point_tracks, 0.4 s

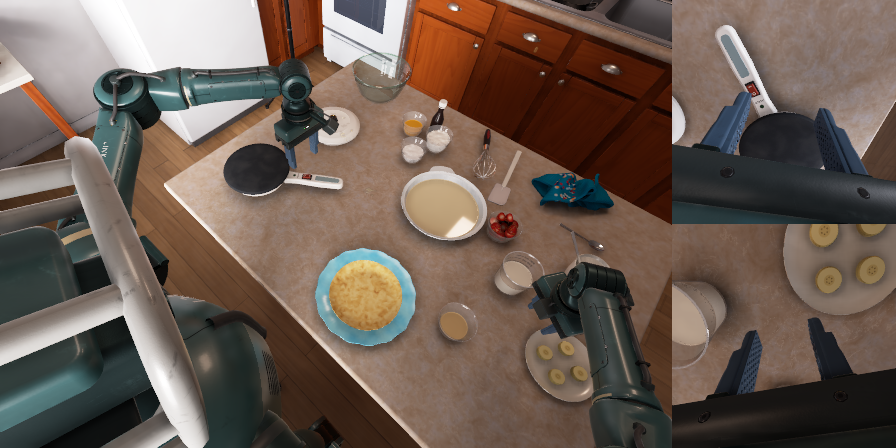R 441 201 705, 12 50 86, 19 84 -51, 45. L -81 -171 819, 0 53 85, -71 60 -38, 60. Base. Camera 811, 0 -53 -85
0: (567.7, 299.8, 0.602)
1: (532.7, 301.9, 0.721)
2: (548.1, 331.7, 0.688)
10: (297.9, 115.8, 0.718)
11: (290.2, 163.1, 0.804)
12: (314.1, 146.4, 0.835)
base: (0.000, 0.000, 0.000)

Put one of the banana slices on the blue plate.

0: (567.4, 299.4, 0.602)
1: (532.5, 301.7, 0.722)
2: (548.0, 331.4, 0.688)
10: (298.0, 115.8, 0.718)
11: (290.2, 163.1, 0.805)
12: (314.1, 146.3, 0.835)
base: (0.004, -0.054, -0.002)
